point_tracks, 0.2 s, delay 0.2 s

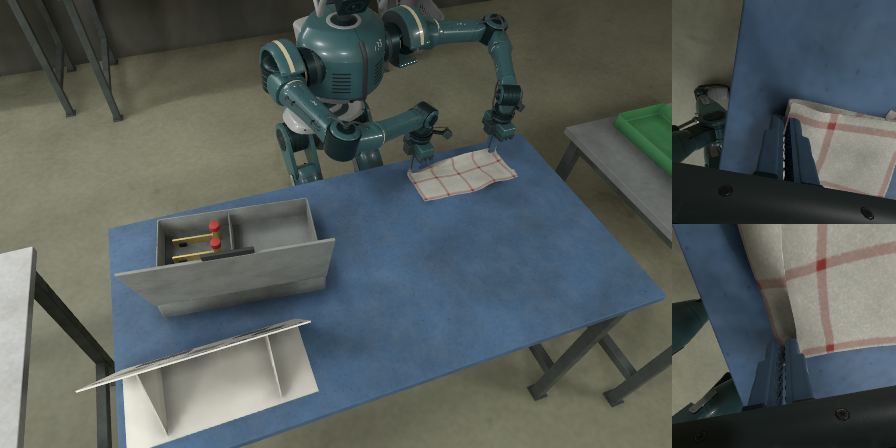R 251 -182 1510, -2 63 77, 37 72 -58, 5. L 522 -257 1582, -2 64 77, 36 72 -59, 4. Base. Camera 1075, 2 -63 -77
0: (418.9, 137.8, 1.418)
1: (411.2, 164.1, 1.518)
2: (414.8, 169.2, 1.503)
10: (499.9, 117.9, 1.490)
11: (491.7, 149.0, 1.575)
12: (487.7, 144.6, 1.589)
base: (0.000, 0.000, 0.000)

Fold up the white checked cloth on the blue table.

0: (417.2, 136.1, 1.425)
1: (406.7, 158.4, 1.537)
2: (416.0, 171.5, 1.499)
10: (498.2, 115.9, 1.496)
11: (493.6, 150.9, 1.569)
12: (482.8, 138.9, 1.607)
